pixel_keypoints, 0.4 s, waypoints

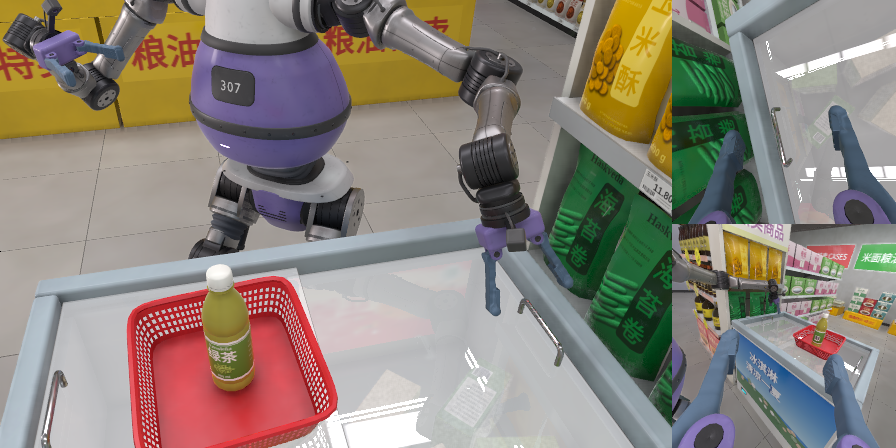R -461 -303 1081, 83 39 -40, -56 58 -59, 100. L 288 103 849, 34 92 21, -93 35 -3, 100. Camera 1484, 1 -81 -59

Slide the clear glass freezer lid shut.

done
